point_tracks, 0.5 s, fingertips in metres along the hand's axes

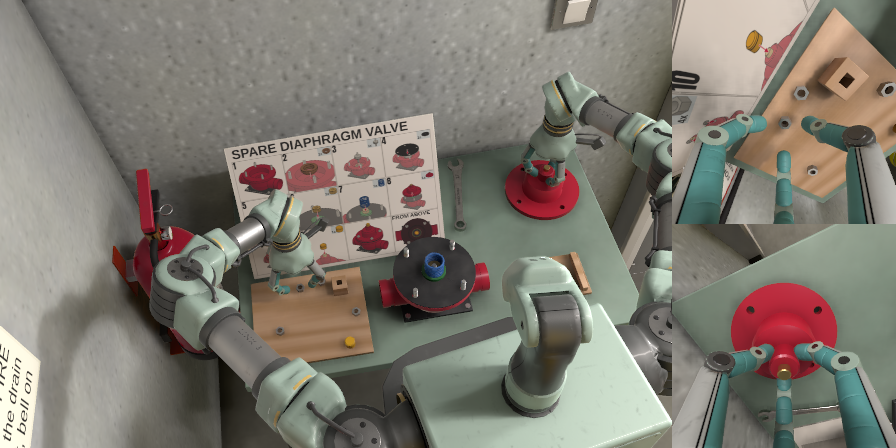R 468 -115 1536, 9 57 82, -69 63 -36, 26, tips 0 -21 146, 19 11 146, -18 11 146. L -82 117 1463, 9 57 82, 94 21 -25, 47, tips 0 31 147, 27 -15 147, -27 -16 146. Camera 1307, -10 -56 -82
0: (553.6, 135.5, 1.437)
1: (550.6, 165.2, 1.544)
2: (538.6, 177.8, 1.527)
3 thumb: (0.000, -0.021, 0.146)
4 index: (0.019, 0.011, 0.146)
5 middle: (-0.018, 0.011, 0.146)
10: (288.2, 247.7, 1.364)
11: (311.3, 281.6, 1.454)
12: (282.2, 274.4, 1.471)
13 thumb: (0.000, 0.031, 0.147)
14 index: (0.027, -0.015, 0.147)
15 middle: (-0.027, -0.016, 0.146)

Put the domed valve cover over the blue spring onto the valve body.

0: (556.3, 123.0, 1.406)
1: (551.1, 156.3, 1.511)
2: (542.8, 164.9, 1.499)
3 thumb: (0.000, 0.008, 0.129)
4 index: (-0.015, -0.008, 0.120)
5 middle: (0.017, -0.009, 0.118)
10: (288.2, 247.6, 1.364)
11: (311.3, 281.6, 1.454)
12: (282.2, 274.4, 1.471)
